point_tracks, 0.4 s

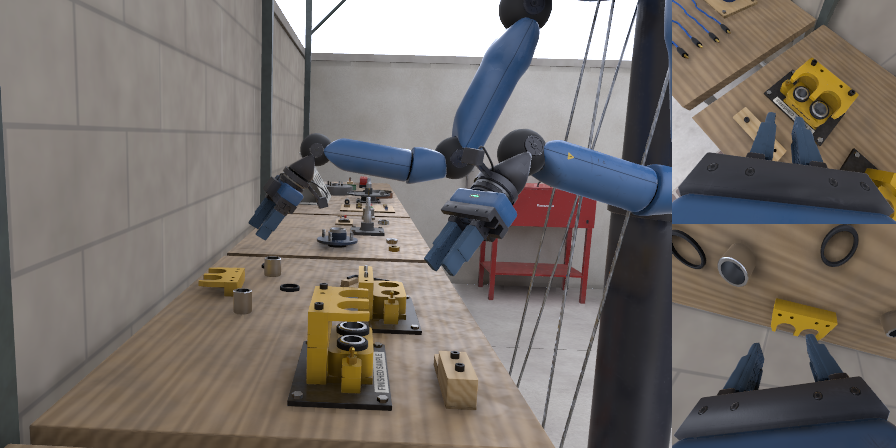R -177 8 1347, -60 80 9, 36 37 -86, 60. L 156 55 846, -61 74 -28, -55 -14 82, 25. Base. Camera 348, 3 -99 -15
0: (289.1, 184.9, 1.336)
1: (254.5, 220.2, 1.382)
2: (262.9, 233.1, 1.313)
10: (485.9, 200.3, 0.880)
11: (431.3, 257.7, 0.865)
12: (453.1, 263.6, 0.828)
base: (0.000, 0.000, 0.000)

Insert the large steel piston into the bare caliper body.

0: (269.4, 184.8, 1.355)
1: (228.3, 213.0, 1.391)
2: (249.6, 234.8, 1.364)
10: (485.3, 200.8, 0.880)
11: (430.6, 258.0, 0.865)
12: (452.4, 263.8, 0.827)
